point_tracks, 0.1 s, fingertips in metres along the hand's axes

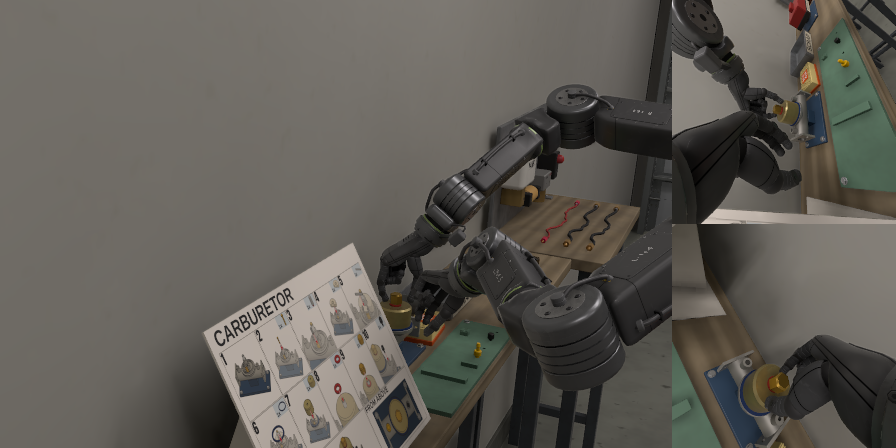R 109 127 1594, -3 96 28, -100 -4 2, 19, tips 13 17 104, 13 61 106, 5 36 59, -8 33 52, -18 33 47. L 144 157 1437, -50 82 30, 12 40 -91, 26, tips 12 -20 104, 20 -59 105, 5 -59 105, -8 -34 55, -18 -33 50. Base. Camera 661, 5 -96 -27
0: (400.4, 229.7, 1.561)
1: (408.2, 295.4, 1.593)
2: (385.9, 294.5, 1.594)
3 thumb: (0.013, 0.017, 0.104)
4 index: (0.013, 0.061, 0.106)
5 middle: (0.005, 0.036, 0.059)
6 ring: (-0.008, 0.033, 0.052)
7 little: (-0.018, 0.033, 0.047)
10: (466.3, 261.5, 1.401)
11: (428.6, 329.5, 1.416)
12: (422.6, 314.9, 1.458)
13 thumb: (0.012, -0.020, 0.104)
14 index: (0.020, -0.059, 0.105)
15 middle: (0.005, -0.059, 0.105)
16 ring: (-0.008, -0.034, 0.055)
17 little: (-0.018, -0.033, 0.050)
base: (0.000, 0.000, 0.000)

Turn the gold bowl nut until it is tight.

0: (400.1, 228.3, 1.562)
1: (405.6, 292.5, 1.602)
2: (385.9, 294.9, 1.586)
3 thumb: (0.012, 0.016, 0.104)
4 index: (0.013, 0.062, 0.105)
5 middle: (0.005, 0.036, 0.062)
6 ring: (-0.008, 0.034, 0.054)
7 little: (-0.017, 0.032, 0.049)
10: (466.3, 261.5, 1.401)
11: (428.5, 329.5, 1.416)
12: (422.5, 315.0, 1.458)
13 thumb: (0.013, -0.020, 0.104)
14 index: (0.020, -0.058, 0.106)
16 ring: (-0.009, -0.034, 0.056)
17 little: (-0.018, -0.033, 0.049)
